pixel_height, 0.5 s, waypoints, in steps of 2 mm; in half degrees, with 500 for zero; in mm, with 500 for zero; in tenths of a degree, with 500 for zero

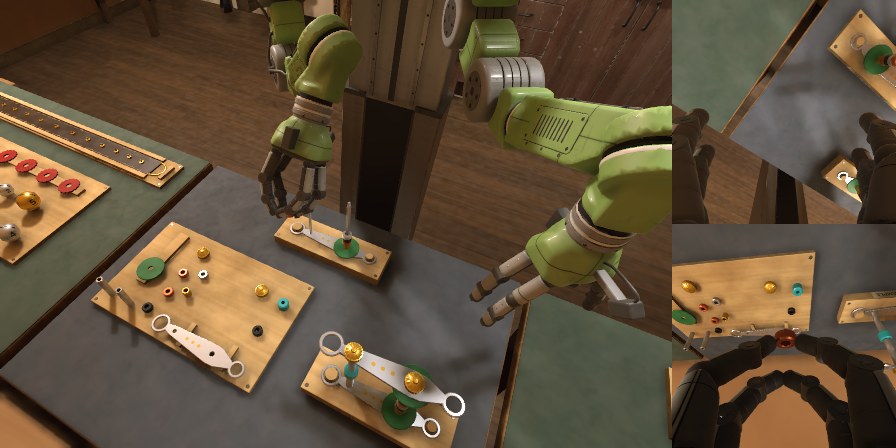R -81 465 418, -30 82 -49, 86 0 -52, 15, tips 18 -14 146, 18 17 147, -18 5 146, -18 -7 146. L 279 459 248, 0 100 0, -99 0 -16, 126, tips 18 74 147, 18 -74 147, -18 -74 147, -18 74 147. Base. Camera 1540, 1 77 64, 100 -1 0

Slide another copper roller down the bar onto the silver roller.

R344192535500493500486t500506498i500491497m500492497r500508497 L533298540
